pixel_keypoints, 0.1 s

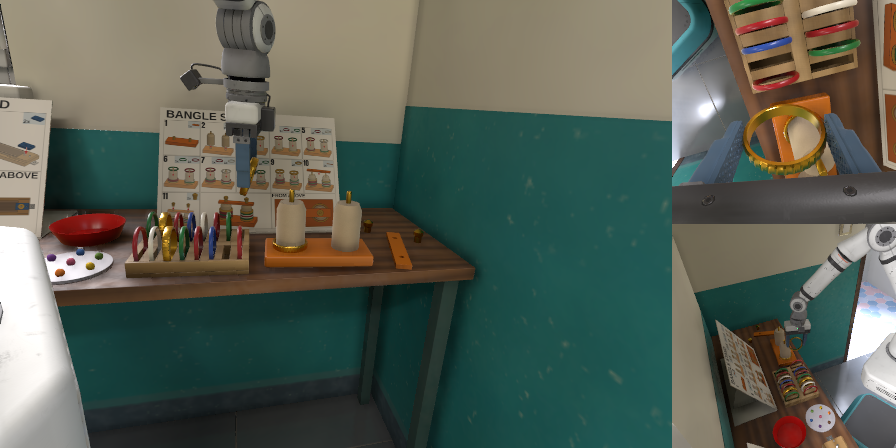R -154 -88 628, -10 91 40, -7 -41 91, 67. Base. Camera 302, 7 -95 -32

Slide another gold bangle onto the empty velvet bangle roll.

R437312503421427511430406502 B500500500
